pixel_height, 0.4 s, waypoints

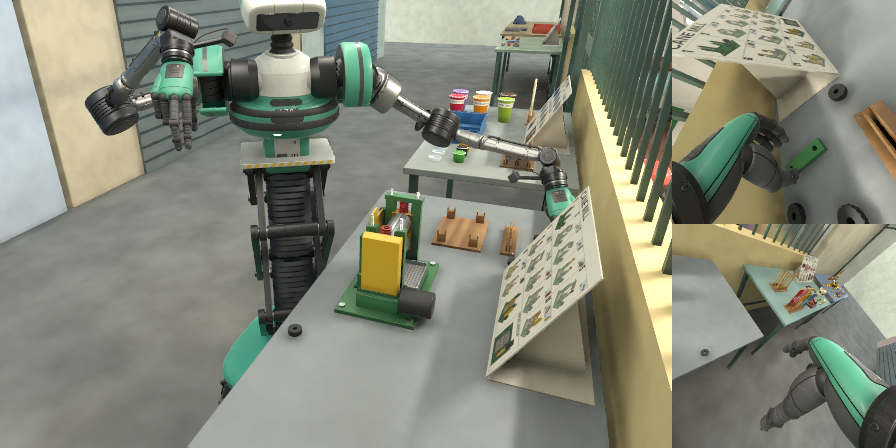R -293 283 976, 0 100 0, 8 0 -100, 96, tips 15 -12 123, 24 105 124, 6 106 125, -10 40 66, -21 39 59. L 600 646 1203, 24 97 -10, 17 6 98, 42, tips 15 -18 124, 21 -75 125, 4 -75 125, -13 -76 122, -28 -78 109. Base. Camera 706, 0 44 90, 100 1 0

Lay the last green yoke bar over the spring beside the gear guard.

R188133423t500500501i500500500m500500500r500500500l500500499 L555254012501499499500t500500500i500500500m500500500r500500500l500500500 B500500500
